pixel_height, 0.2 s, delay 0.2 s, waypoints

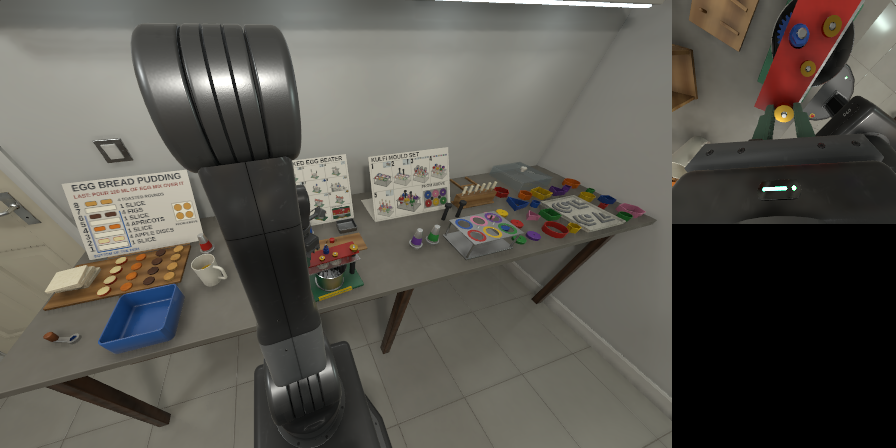R -104 538 456, 0 100 -1, 80 0 -60, 26. Base. Camera 685, 0 65 76, 100 0 0

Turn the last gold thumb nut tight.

R302261147500501500515 B500499500
